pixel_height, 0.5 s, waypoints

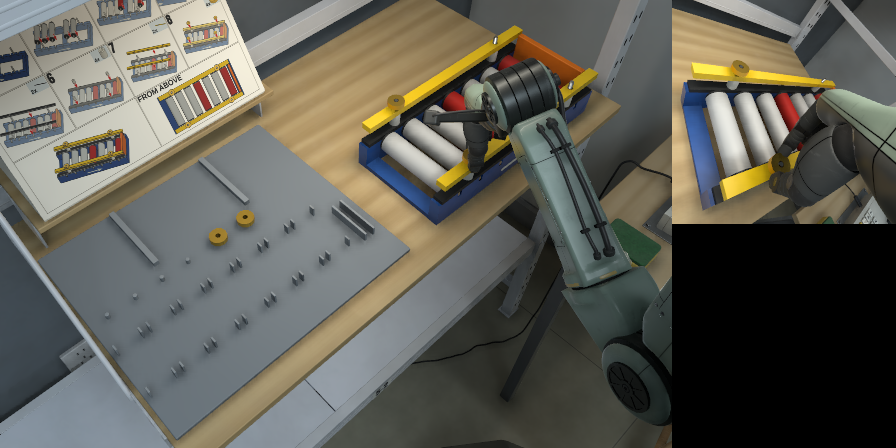R 208 742 704, 1 100 0, 13 -1 99, 10, tips 17 35 148, 21 76 150, 8 54 76, -14 51 67. Base. Camera 855, -1 80 61, 100 1 0

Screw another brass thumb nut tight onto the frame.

R472152112499510500490t515531489i504475491m500500500r500500500 B500500500
